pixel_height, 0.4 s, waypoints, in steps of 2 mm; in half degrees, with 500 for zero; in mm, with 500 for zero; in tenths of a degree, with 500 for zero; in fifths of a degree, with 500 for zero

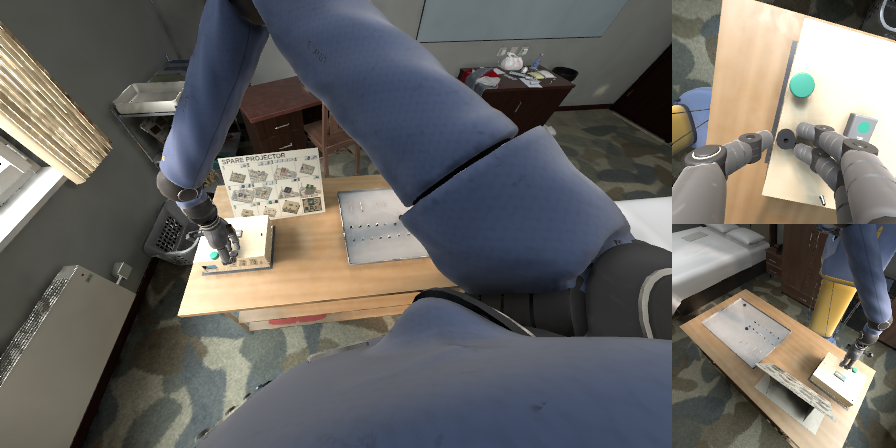R -380 722 412, 0 100 0, -28 0 96, 28, tips 0 -26 176, 15 25 178, -15 24 178. Base. Head -26 53. Camera 1645, 0 80 60, 100 0 0

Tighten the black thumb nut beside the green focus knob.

R232252461500489500500i500498500m500499500 B500500500
